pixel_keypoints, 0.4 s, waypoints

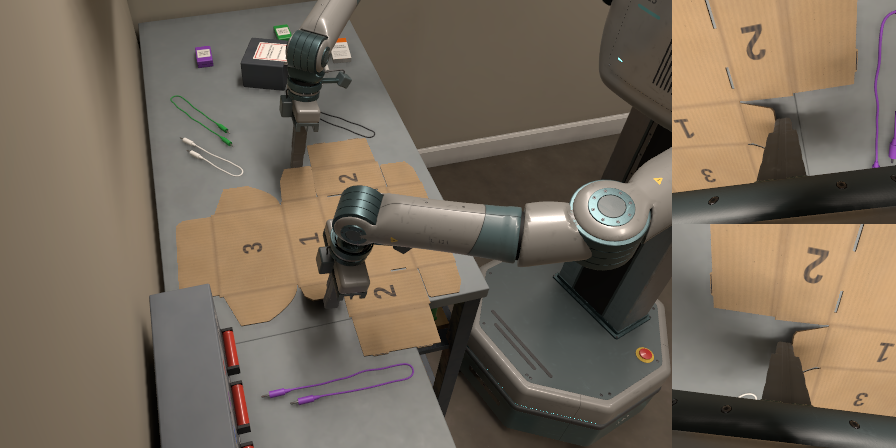R -86 -134 1382, -12 77 63, 21 64 -74, 0. L -8 138 1138, -17 58 80, 20 81 -55, 0. Base. Camera 983, 1 -67 -74

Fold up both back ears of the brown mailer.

R469354464464431456466437454 L498515526488567531485547531 B500500500
